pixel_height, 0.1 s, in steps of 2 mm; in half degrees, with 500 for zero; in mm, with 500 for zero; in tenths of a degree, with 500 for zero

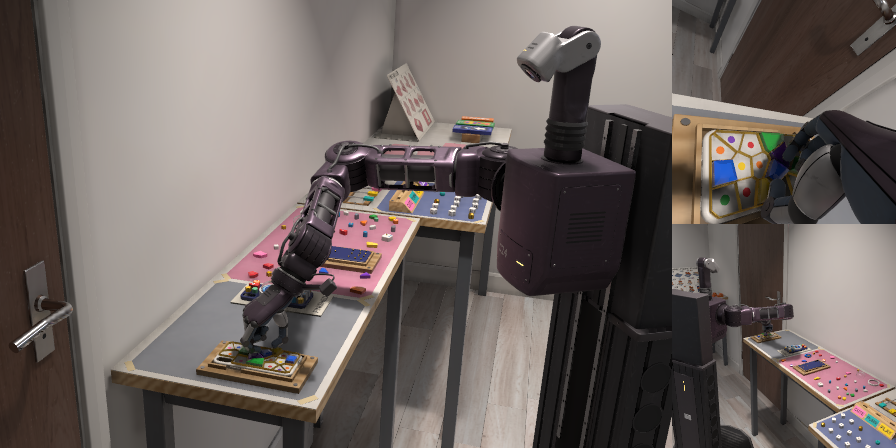R -109 648 1115, 0 100 -1, -85 0 -53, 12, tips 14 21 90, 15 55 91, 5 36 60, -8 34 54, -18 33 49. Base. Camera 1500, 1 34 94, 100 -3 0

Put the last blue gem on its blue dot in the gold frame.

R264350426500500500501t500501500i499502500m500500502r500500501l499500501 B500500500
